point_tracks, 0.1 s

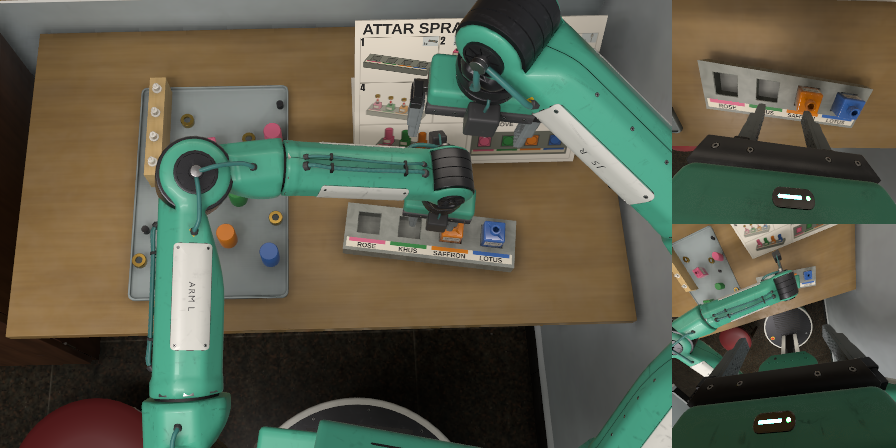R 149 -107 861, -1 31 95, 99 10 -3, 110. L 166 -4 1312, 0 32 95, 99 13 -5, 54. Base. Camera 1344, 0 -32 -95
0: (486.7, 76.6, 0.747)
1: (409.1, 123.2, 0.863)
2: (523.0, 134.8, 0.859)
10: (439.7, 196.1, 1.198)
11: (452.0, 223.2, 1.311)
12: (409.7, 217.7, 1.314)
base: (0.000, 0.000, 0.000)

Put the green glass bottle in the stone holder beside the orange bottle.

0: (486.1, 76.4, 0.747)
1: (408.7, 123.1, 0.863)
2: (522.6, 134.6, 0.859)
10: (397.7, 194.3, 1.199)
11: (413.5, 222.2, 1.311)
12: (371.3, 216.2, 1.315)
